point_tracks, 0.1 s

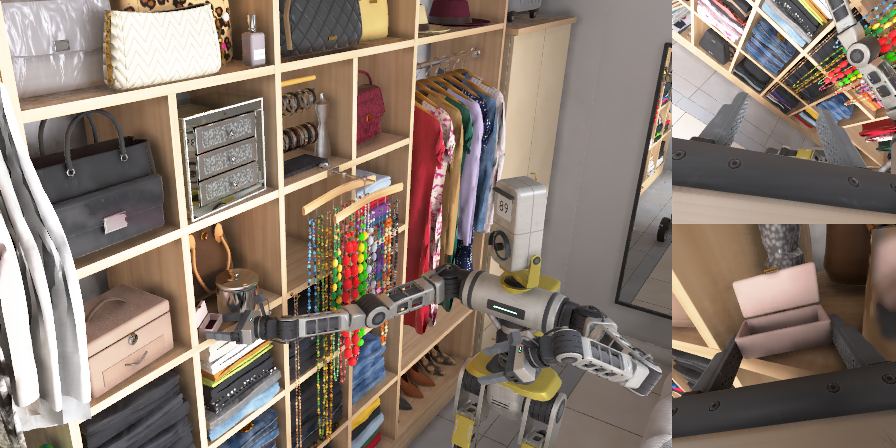R -343 290 1838, -99 -1 14, 14 -38 91, 89. L 358 336 1532, -69 34 63, 30 -66 69, 74. Camera 2200, 0 -92 -38
0: (255.5, 326.2, 1.820)
1: (208.4, 335.2, 1.788)
2: (220.3, 315.0, 1.888)
10: (530.6, 353.7, 1.456)
11: (488.6, 348.9, 1.565)
12: (482.9, 381.1, 1.500)

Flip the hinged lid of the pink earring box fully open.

0: (255.6, 326.6, 1.821)
1: (207.9, 336.6, 1.783)
2: (220.9, 314.6, 1.893)
10: (530.4, 353.9, 1.456)
11: (488.4, 349.1, 1.565)
12: (482.8, 381.2, 1.500)
